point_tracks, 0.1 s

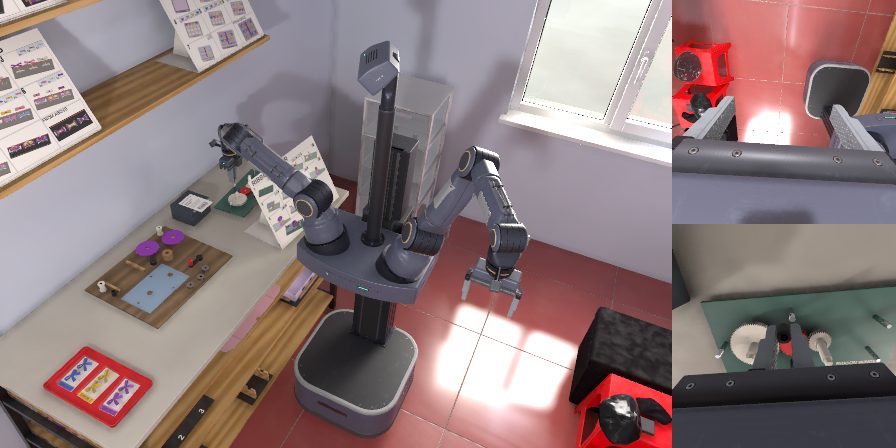R -445 -199 2320, -4 77 64, 38 -58 72, 14. L 392 204 1394, -4 77 64, -89 -32 32, 110. Base. Camera 1441, 4 -77 -64
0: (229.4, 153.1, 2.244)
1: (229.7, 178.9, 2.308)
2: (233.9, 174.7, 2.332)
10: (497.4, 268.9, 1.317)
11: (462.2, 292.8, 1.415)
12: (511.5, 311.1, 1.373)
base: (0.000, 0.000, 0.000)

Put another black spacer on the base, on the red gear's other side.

0: (230.5, 154.1, 2.259)
1: (231.1, 179.2, 2.326)
2: (234.4, 175.9, 2.346)
10: (497.3, 268.9, 1.317)
11: (462.2, 292.9, 1.415)
12: (511.5, 311.2, 1.373)
